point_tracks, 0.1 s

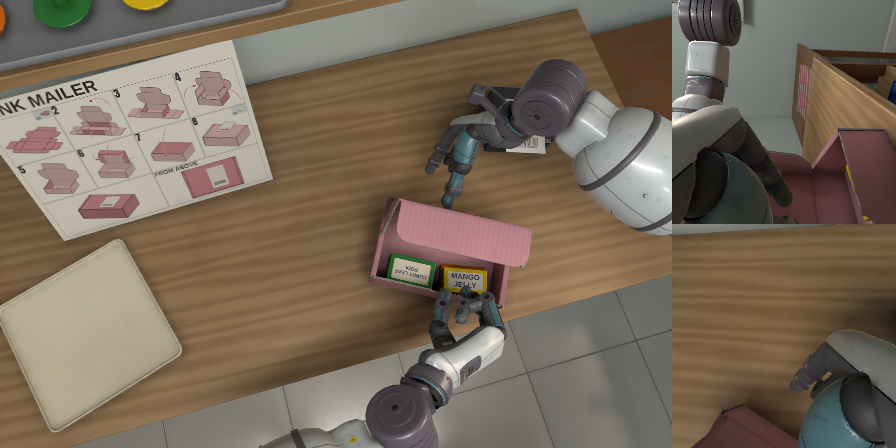R 184 -74 943, -42 78 47, -4 -53 85, 56, tips 10 14 155, 21 126 154, 8 55 93. L 194 117 847, -4 -63 78, -98 17 9, 2, tips 21 -41 153, 24 -75 155, 9 -54 93. Camera 1007, 2 -28 -96
0: (474.9, 123.0, 0.886)
1: (442.8, 191.7, 0.911)
2: (434.1, 171.8, 0.975)
3: (0.010, 0.014, 0.155)
4: (0.021, 0.126, 0.154)
5: (0.008, 0.055, 0.093)
10: (474.4, 358.2, 0.754)
11: (449.2, 297.2, 0.848)
12: (463.3, 295.1, 0.846)
13: (0.021, -0.041, 0.153)
14: (0.024, -0.075, 0.155)
15: (0.009, -0.054, 0.093)

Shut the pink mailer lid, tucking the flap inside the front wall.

0: (475.6, 120.5, 0.882)
1: (443.0, 189.8, 0.908)
2: (433.8, 167.4, 0.975)
3: (0.008, 0.007, 0.154)
5: (0.008, 0.055, 0.092)
10: (474.2, 358.5, 0.754)
11: (448.9, 297.4, 0.848)
12: (463.2, 295.2, 0.846)
